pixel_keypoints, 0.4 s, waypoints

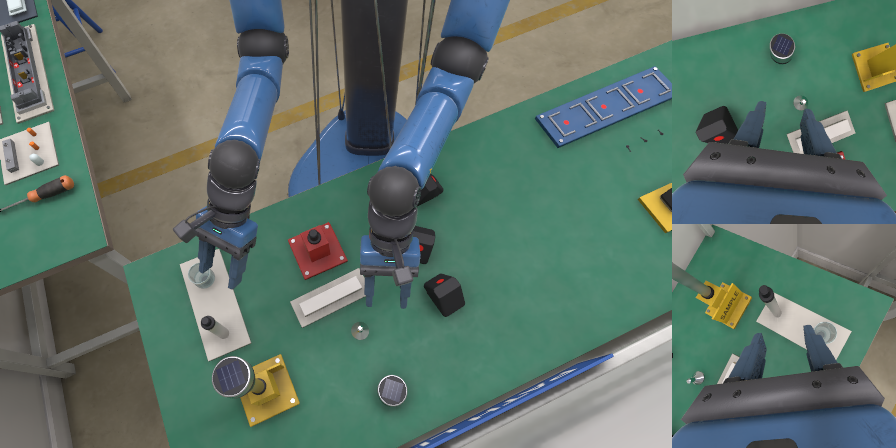R -209 87 823, -23 80 55, -87 -42 24, 54. L 90 131 810, 2 81 59, -100 -3 7, 50. Base. Camera 920, -5 -40 -91

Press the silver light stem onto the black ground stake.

R394519490405612489370586488 L553530500 B500500500
